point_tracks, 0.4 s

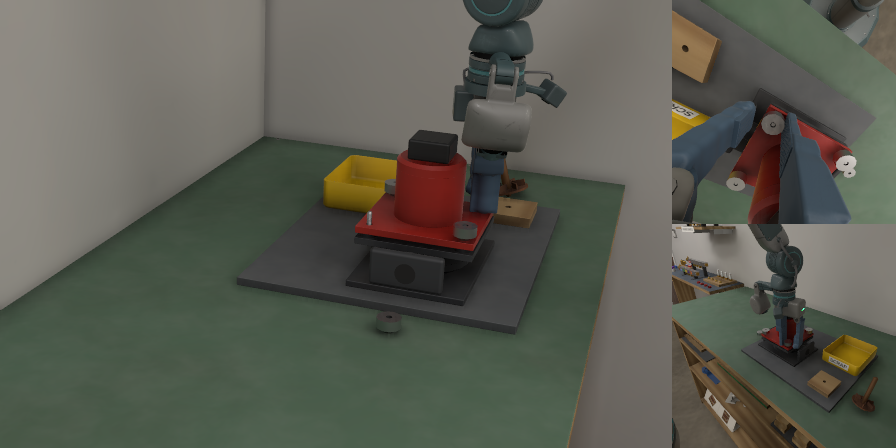R 175 -27 1208, -4 93 36, -7 35 -93, 37. Camera 488, 4 -93 -36
0: (492.3, 101.7, 1.165)
1: (481.2, 192.4, 1.234)
2: (484.2, 208.4, 1.181)

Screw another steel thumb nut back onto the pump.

0: (491.8, 102.3, 1.162)
1: (481.0, 193.4, 1.231)
2: (483.9, 209.4, 1.178)
